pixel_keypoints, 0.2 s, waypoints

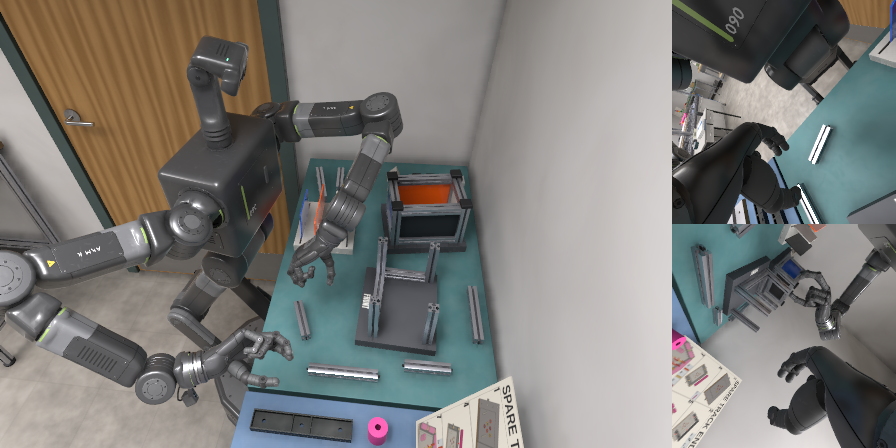R -107 270 830, 93 23 -27, 36 -66 67, 43, tips 15 17 124, 24 75 125, 6 76 125, -10 40 66, -22 39 59. L -50 139 1076, 14 88 46, 97 -3 -25, 54, tips 15 -12 124, 24 -81 125, 7 -81 125, -10 -41 66, -21 -39 60. Base. Camera 1904, -3 -71 -70

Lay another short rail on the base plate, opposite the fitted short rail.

R389682500436735497451688502t499500500r500500500l500500500 L457540518477591541452595525t500499500m500500500r500500500l500499499 B500500499
